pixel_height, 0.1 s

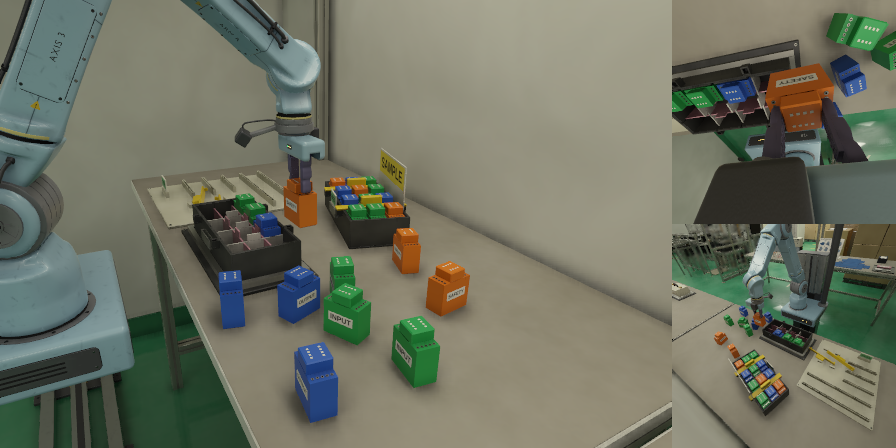R -72 253 840, 1 100 0, 51 0 -86, 35. Base. Camera 441, 0 38 93, 100 -1 0

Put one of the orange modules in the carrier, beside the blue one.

R279177185500503500490 B500500500
